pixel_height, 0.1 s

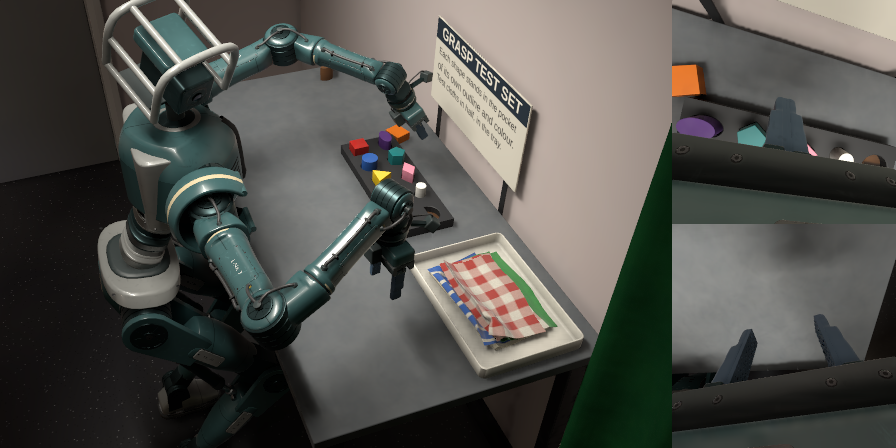R 99 1083 1073, -2 100 2, 49 2 -87, 65. L 224 1131 1651, 44 88 18, 39 0 -92, 0. Base. Camera 1247, 0 66 75, 100 0 0

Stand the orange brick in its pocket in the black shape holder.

R384280164 L419131115500497500534 B500500500
